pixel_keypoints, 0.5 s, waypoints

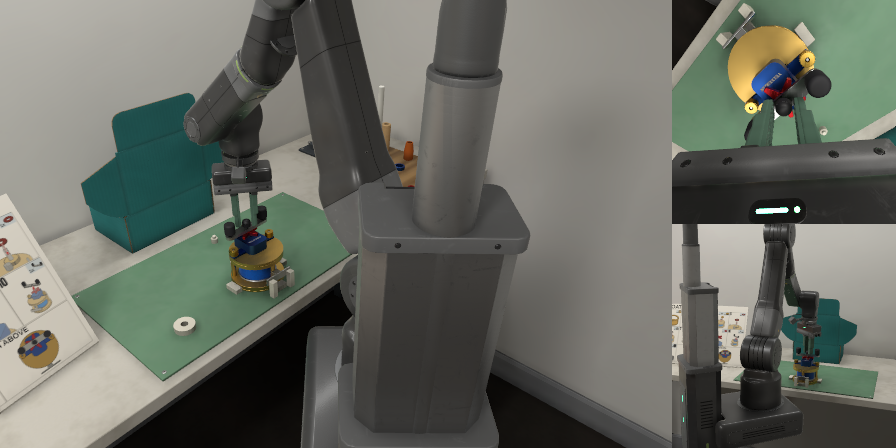R -183 -9 1096, -1 85 53, -98 10 -18, 21. Base. Camera 703, 2 -85 -53

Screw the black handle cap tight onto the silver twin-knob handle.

R405412500414484512405499487 B500500500
